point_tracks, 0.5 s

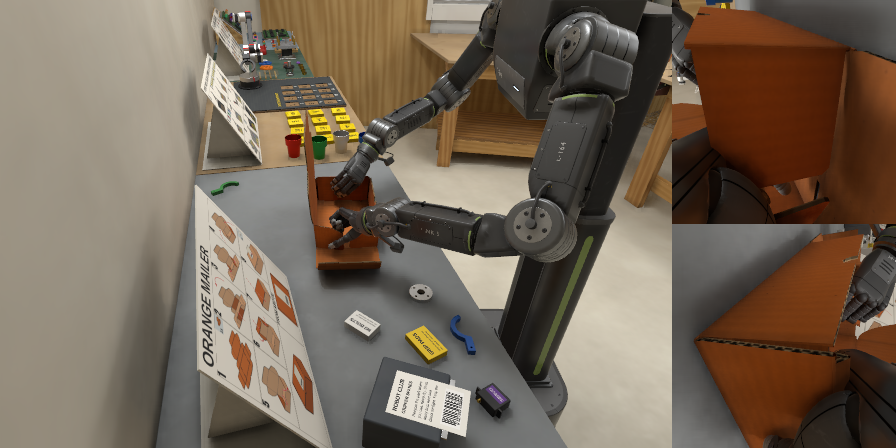R 12 -95 1247, -68 53 50, -9 61 -79, 11, tips 12 31 103, 16 55 105, 4 55 105, -11 53 102, -23 52 92. L -9 39 1063, -75 57 34, 6 57 -82, 16, tips 12 -19 105, 13 -60 105, 5 -36 62, -8 -34 55, -18 -33 50. Base. Camera 1463, -1 -82 -57
0: (369.6, 164.1, 1.187)
1: (339.6, 186.6, 1.259)
2: (338.6, 192.7, 1.234)
3: (0.012, 0.031, 0.103)
4: (0.016, 0.055, 0.105)
5: (0.004, 0.055, 0.105)
6: (-0.011, 0.053, 0.102)
7: (-0.023, 0.052, 0.092)
10: (369.7, 210.1, 1.022)
11: (331.7, 243.5, 1.048)
12: (330.8, 234.6, 1.077)
13: (0.012, -0.019, 0.105)
14: (0.013, -0.060, 0.105)
15: (0.005, -0.036, 0.062)
16: (-0.008, -0.034, 0.055)
17: (-0.018, -0.033, 0.050)
base: (0.000, 0.000, 0.000)

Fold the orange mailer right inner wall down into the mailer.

0: (369.5, 164.3, 1.187)
1: (339.2, 187.5, 1.255)
2: (338.6, 191.5, 1.239)
3: (0.017, 0.055, 0.091)
4: (0.017, 0.037, 0.098)
5: (0.003, 0.045, 0.101)
6: (-0.011, 0.050, 0.101)
10: (379.9, 193.0, 0.999)
11: (348.7, 233.8, 1.032)
12: (347.2, 224.4, 1.065)
13: (0.012, -0.017, 0.105)
14: (0.013, -0.061, 0.105)
15: (0.005, -0.037, 0.062)
16: (-0.008, -0.034, 0.056)
